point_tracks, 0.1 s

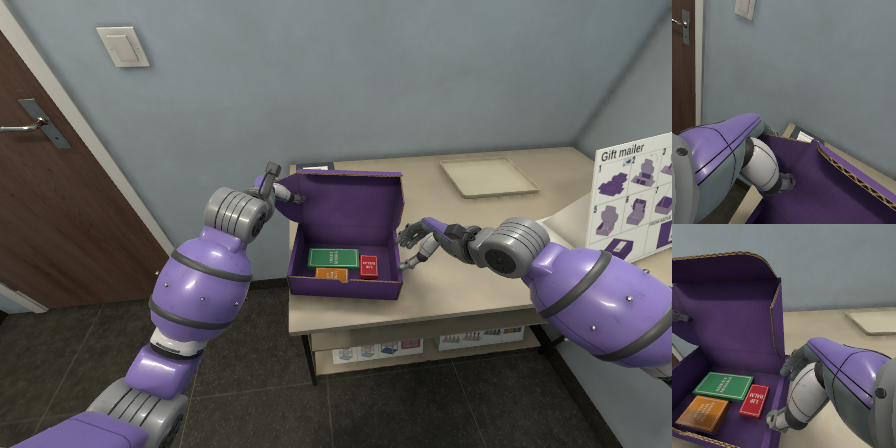R 145 61 570, -58 54 61, 13 -67 73, 55, tips 15 12 124, 21 82 125, 4 82 125, -12 83 122. L -90 -67 596, 62 4 78, 68 47 -56, 20, tips 14 -29 125, 21 -64 125, 4 -64 125, -12 -64 121. Base. Camera 1358, 0 -70 -71
0: (448.4, 220.9, 0.497)
1: (402.7, 264.7, 0.543)
2: (400.8, 238.7, 0.597)
3: (0.015, 0.012, 0.124)
4: (0.021, 0.082, 0.125)
5: (0.004, 0.082, 0.125)
6: (-0.012, 0.083, 0.122)
10: (248.6, 185.3, 0.502)
11: (300.5, 197.0, 0.584)
12: (290.0, 189.8, 0.607)
13: (0.014, -0.029, 0.125)
14: (0.021, -0.064, 0.125)
15: (0.004, -0.064, 0.125)
16: (-0.012, -0.064, 0.121)
base: (0.000, 0.000, 0.000)

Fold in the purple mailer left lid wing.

0: (446.3, 225.1, 0.504)
1: (401.8, 267.9, 0.551)
2: (400.0, 242.3, 0.604)
3: (0.006, 0.015, 0.123)
4: (0.021, 0.084, 0.125)
6: (-0.013, 0.083, 0.121)
10: (253.8, 189.2, 0.493)
11: (301.0, 197.2, 0.587)
12: (289.0, 191.5, 0.605)
13: (0.015, -0.031, 0.124)
14: (0.020, -0.063, 0.125)
16: (-0.012, -0.065, 0.121)
